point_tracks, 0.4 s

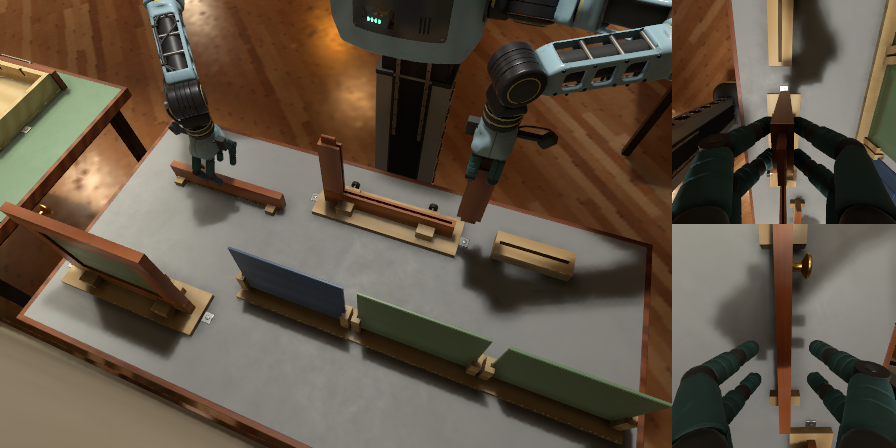R -284 -135 1052, 6 52 85, 38 -80 46, 48, tips 19 -32 131, 19 32 131, -19 32 131, -19 -32 131. L 271 -96 798, 7 52 85, -38 80 -46, 12, tips 19 13 130, 19 -15 131, -19 -14 130, -19 14 130. Base. Camera 910, -6 -52 -85
0: (202.6, 133.6, 0.949)
1: (211.4, 178.2, 1.036)
2: (225.3, 157.5, 1.067)
3: (0.019, -0.032, 0.131)
4: (0.019, 0.032, 0.131)
5: (-0.019, 0.032, 0.131)
6: (-0.019, -0.032, 0.131)
10: (497.7, 124.7, 0.696)
11: (479.7, 177.6, 0.791)
12: (483.5, 164.8, 0.805)
13: (0.019, 0.013, 0.130)
14: (0.019, -0.015, 0.131)
15: (-0.019, -0.014, 0.130)
16: (-0.019, 0.014, 0.130)
base: (0.000, 0.000, 0.000)

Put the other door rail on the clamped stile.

0: (202.4, 133.5, 0.949)
1: (211.2, 178.2, 1.036)
2: (225.1, 157.4, 1.067)
4: (0.019, 0.032, 0.132)
5: (-0.019, 0.032, 0.132)
6: (-0.019, -0.032, 0.132)
10: (469.7, 123.4, 0.715)
11: (455.3, 172.5, 0.813)
12: (457.9, 164.7, 0.822)
13: (0.019, -0.018, 0.110)
14: (0.019, 0.031, 0.094)
15: (-0.019, 0.030, 0.094)
16: (-0.019, -0.029, 0.096)
